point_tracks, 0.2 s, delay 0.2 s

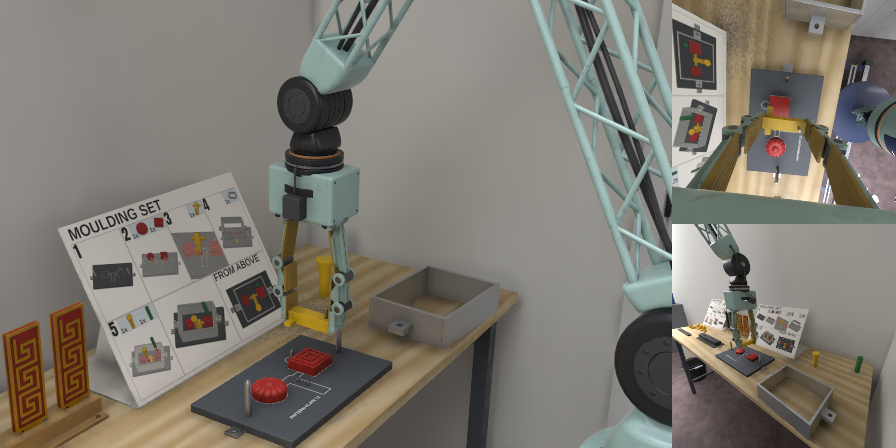R -38 138 1416, -2 94 33, 83 20 -52, 79. Base. Camera 702, 2 -95 -31
0: (312.4, 238.8, 1.376)
1: (286.9, 301.1, 1.442)
2: (337.2, 316.6, 1.390)
base: (0.000, 0.000, 0.000)

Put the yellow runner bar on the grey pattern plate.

0: (306.5, 274.0, 1.353)
1: (282.8, 337.9, 1.412)
2: (328.9, 351.9, 1.369)
